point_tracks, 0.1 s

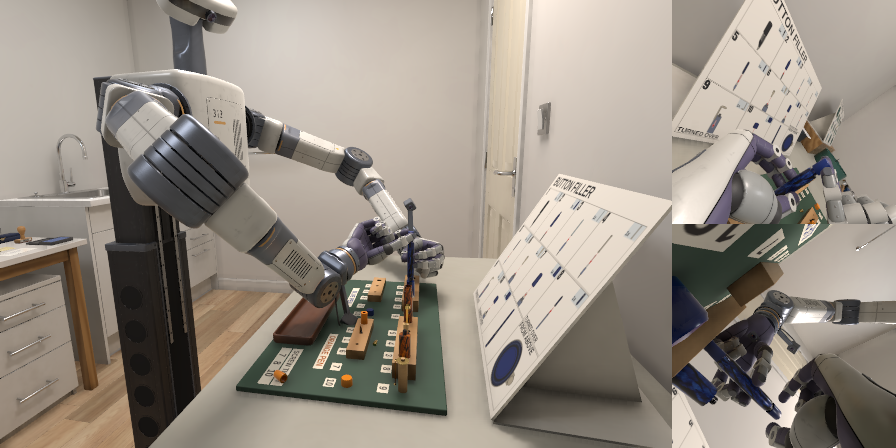R 142 23 783, 93 -38 0, -8 -18 98, 13, tips 16 26 124, 15 67 126, 7 42 73, -10 41 65, -21 39 59. L 157 72 796, -59 16 -79, -81 -10 58, 10, tips 15 -34 125, 24 -59 125, 6 -59 125, -10 -43 56, -22 -42 51. Base. Camera 1121, -3 -98 -18
0: (350.0, 256.5, 0.783)
1: (406.9, 236.0, 0.767)
2: (402.7, 232.5, 0.799)
3: (0.016, 0.026, 0.124)
4: (0.015, 0.067, 0.126)
5: (0.007, 0.042, 0.073)
6: (-0.010, 0.041, 0.065)
7: (-0.021, 0.039, 0.059)
10: (433.3, 245.7, 0.892)
11: (404.4, 256.9, 0.805)
12: (417.8, 259.0, 0.788)
13: (0.015, -0.034, 0.125)
14: (0.024, -0.059, 0.125)
15: (0.006, -0.059, 0.125)
16: (-0.010, -0.043, 0.056)
17: (-0.022, -0.042, 0.051)
base: (0.000, 0.000, 0.000)

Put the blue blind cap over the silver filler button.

0: (349.9, 252.1, 0.781)
1: (406.9, 231.5, 0.765)
2: (402.7, 228.2, 0.798)
3: (0.016, 0.027, 0.124)
5: (0.007, 0.043, 0.074)
7: (-0.021, 0.039, 0.060)
10: (433.3, 245.8, 0.892)
11: (406.6, 257.4, 0.802)
12: (415.6, 258.8, 0.791)
13: (0.016, -0.043, 0.122)
14: (0.023, -0.054, 0.123)
15: (0.006, -0.055, 0.123)
